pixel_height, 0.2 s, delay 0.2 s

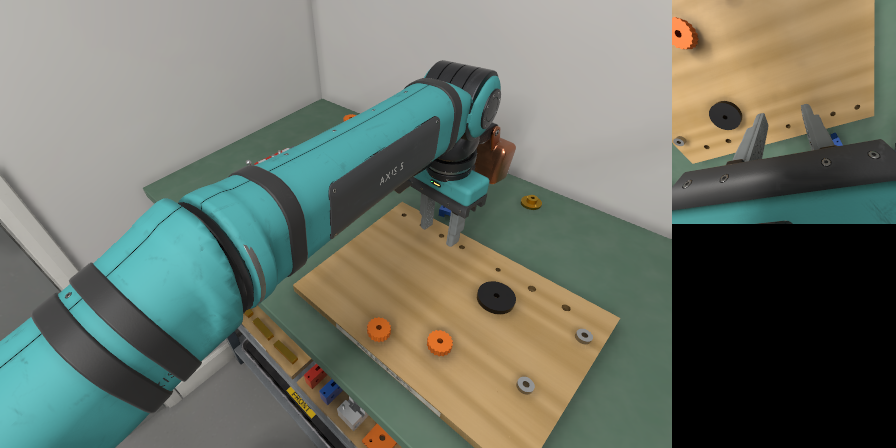R 133 457 465, 0 100 0, -62 0 78, 44. Camera 560, -6 68 73, 100 8 0

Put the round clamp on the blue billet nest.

R487261090500500500526
